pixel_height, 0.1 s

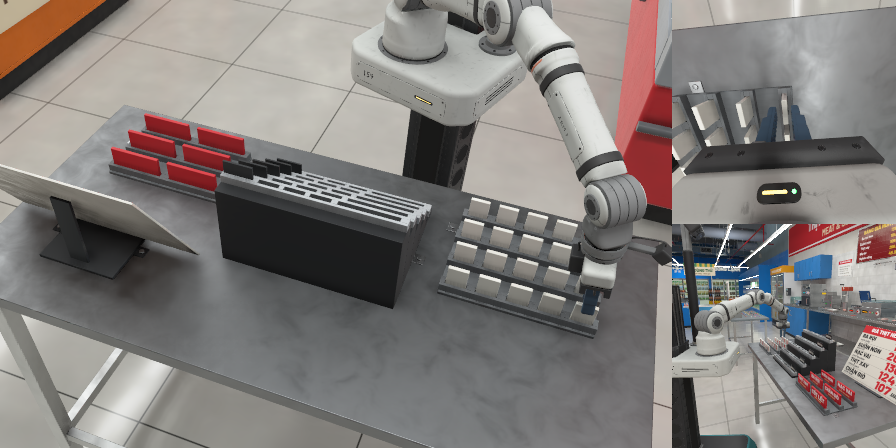R 458 892 736, 11 99 -4, -34 0 -94, 20. Base. Camera 957, 2 70 71, 100 -3 0

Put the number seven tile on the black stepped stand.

R585309044500500500494 B500500500
